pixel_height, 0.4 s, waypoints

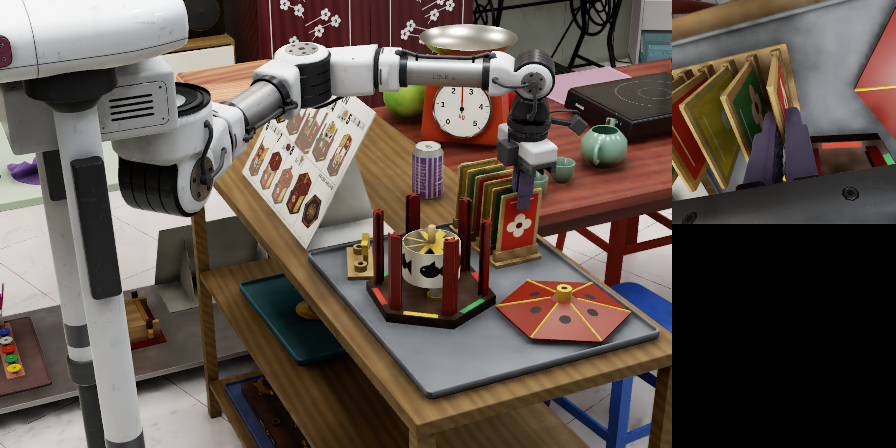R 291 768 1658, -3 100 7, 38 7 -92, 5. Base. Camera 894, -1 44 90, 100 2 0

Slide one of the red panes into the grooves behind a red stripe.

R520197129499501500496 B499500500
